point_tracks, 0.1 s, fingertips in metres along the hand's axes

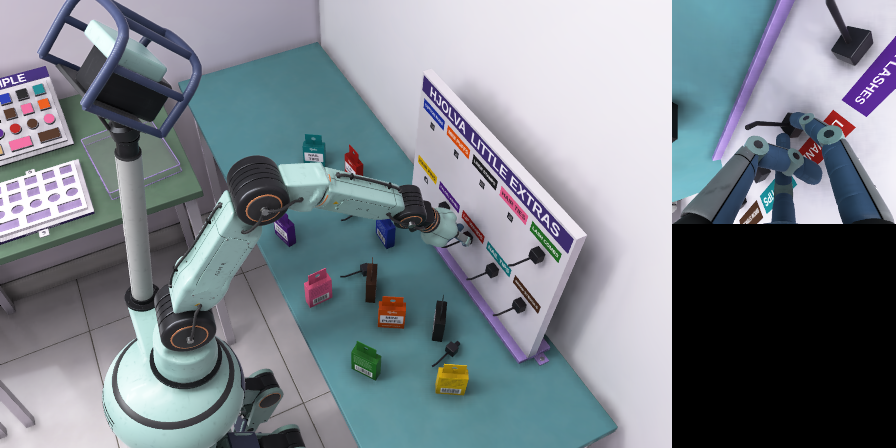R 296 37 1583, 57 29 76, 70 -66 -27, 26, tips 0 29 102, 16 7 152, -15 7 151. Base. Camera 2231, -2 -64 -76
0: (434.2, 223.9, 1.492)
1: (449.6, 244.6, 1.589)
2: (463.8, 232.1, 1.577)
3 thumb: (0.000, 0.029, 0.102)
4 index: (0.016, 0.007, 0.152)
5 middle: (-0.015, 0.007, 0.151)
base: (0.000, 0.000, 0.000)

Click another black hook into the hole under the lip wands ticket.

0: (435.1, 224.2, 1.494)
1: (452.9, 242.7, 1.590)
2: (461.9, 234.9, 1.582)
4 index: (0.005, 0.005, 0.148)
5 middle: (-0.004, 0.004, 0.147)
